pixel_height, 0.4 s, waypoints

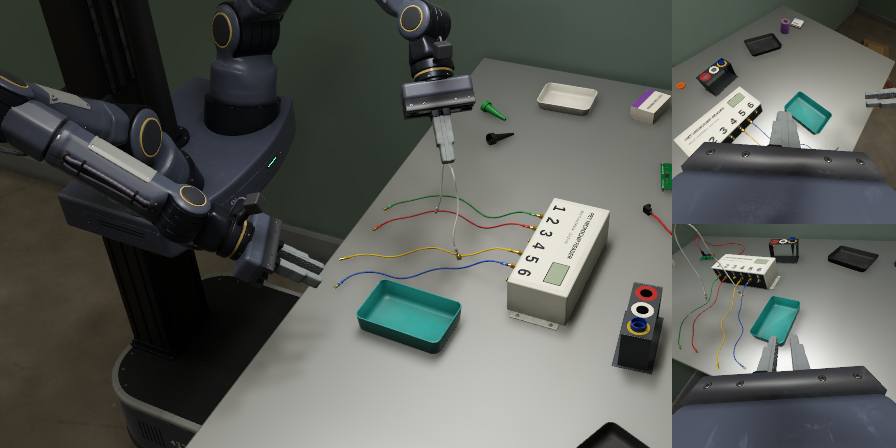R -136 1038 1149, 82 58 -5, -8 4 -100, 17. L 86 938 1294, 9 65 -76, -99 -1 -12, 0. Camera 1179, -6 63 77, 100 10 0

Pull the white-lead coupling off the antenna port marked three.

R298278147495496500500 L429189241500510500500
